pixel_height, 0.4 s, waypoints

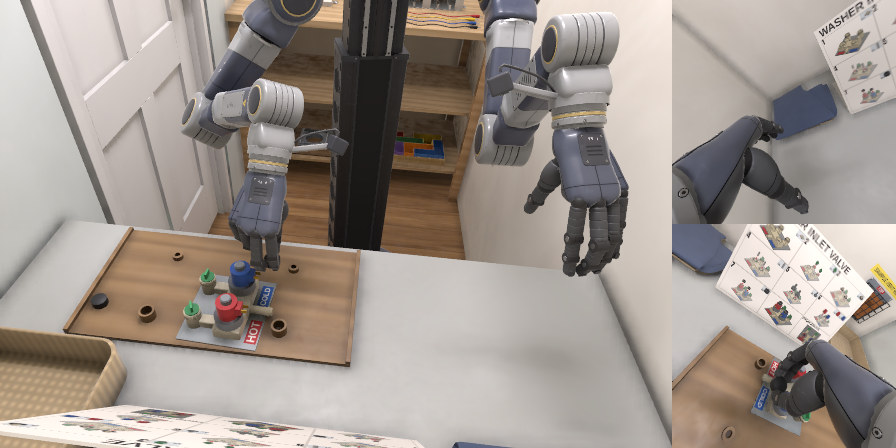R -83 538 518, 1 100 0, -18 0 -98, 17, tips 15 29 124, 24 61 126, 6 61 125, -10 41 57, -21 41 52. L 298 401 439, -1 100 -2, -14 2 99, 96, tips 15 12 123, 21 -106 124, 4 -106 125, -13 -107 122, -28 -104 102. Base. Camera 657, 3 67 74, 100 -4 0

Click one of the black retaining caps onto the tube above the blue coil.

R237253115500500500485t503522493i497487496m500492496r500501499l500501499 L551233257 B500500500
